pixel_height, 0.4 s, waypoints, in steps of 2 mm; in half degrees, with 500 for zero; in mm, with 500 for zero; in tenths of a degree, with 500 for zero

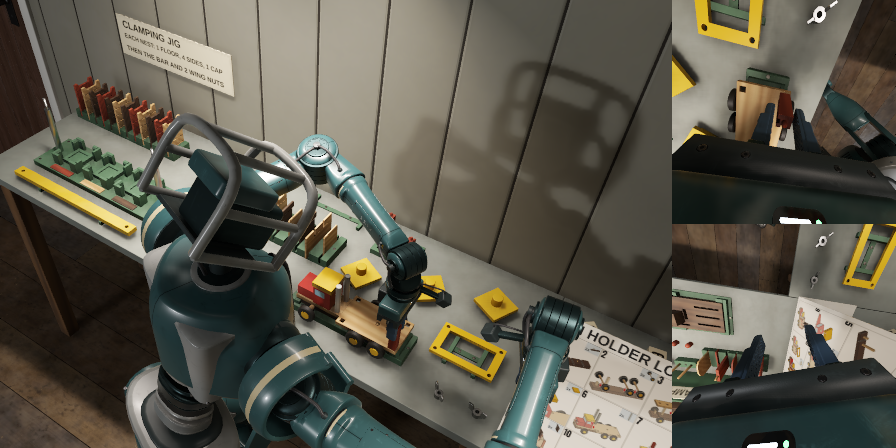R 358 940 588, 1 100 1, 18 -1 98, 56. L 169 1072 826, 0 100 0, -53 0 -85, 26. Base. Camera 1983, 3 68 73, 100 -4 0

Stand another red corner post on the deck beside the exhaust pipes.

R523395522 L395323463500500500500 B500500500
